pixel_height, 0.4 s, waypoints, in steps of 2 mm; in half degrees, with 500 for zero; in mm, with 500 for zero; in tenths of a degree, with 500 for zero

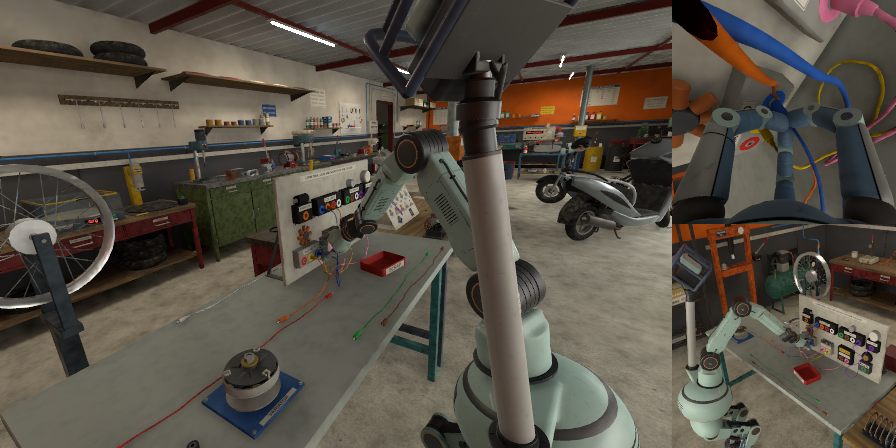R -74 447 1128, -64 63 44, 52 78 -35, 0, tips 0 -3 130, 8 7 133, -9 7 133. Base. Camera 1333, -1 28 96, 100 5 0

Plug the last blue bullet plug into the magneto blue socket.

R321253441500500500510t500510491i477484479m523485480 B501500500
